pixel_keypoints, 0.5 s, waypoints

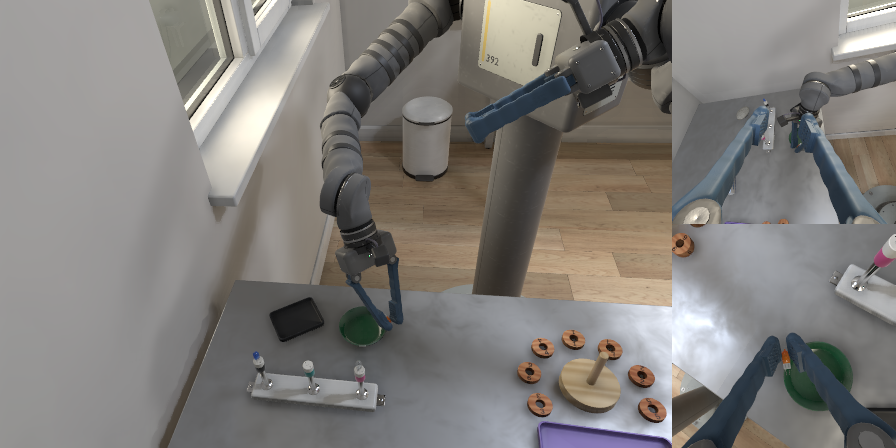R 100 177 884, 34 91 25, -85 41 -33, 8. L 193 -134 642, -82 43 38, 24 -34 91, 38. Camera 1583, -9 -74 -67

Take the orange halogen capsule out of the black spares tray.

R561567481591641490584652489 L729397527646440551641465565
